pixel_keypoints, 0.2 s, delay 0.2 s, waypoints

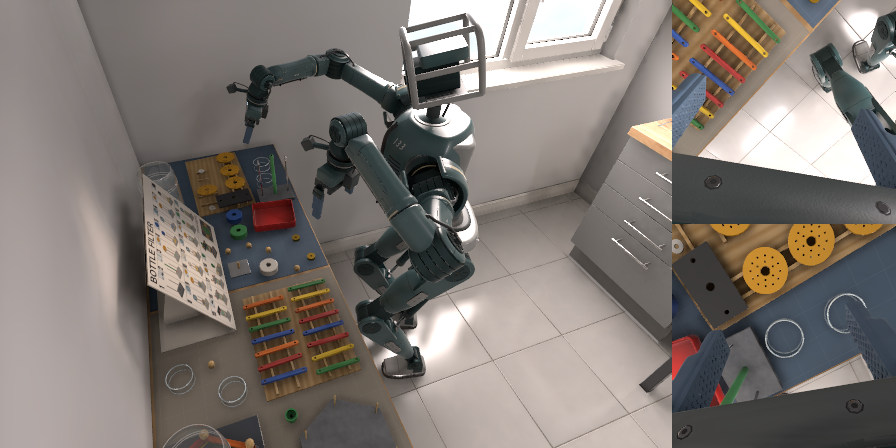R -305 -319 1425, -37 64 67, -7 -74 67, 88. L -6 -56 987, -14 64 76, 64 -53 56, 110. Base. Camera 979, 2 -72 -69

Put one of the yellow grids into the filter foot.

R412312534393361530401334529 L504407501 B500500500
